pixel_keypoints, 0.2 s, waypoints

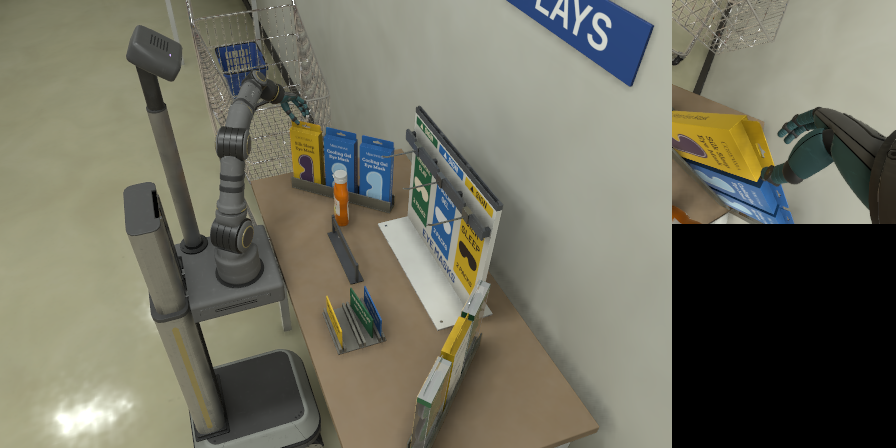R -118 -362 1927, 55 75 37, 41 -63 67, 46, tips 12 10 105, 20 68 106, 5 68 105. Base. Camera 1344, -3 -73 -68

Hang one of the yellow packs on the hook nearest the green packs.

R445306509461357509470342509t500500500i500500500m500500500 B500500500
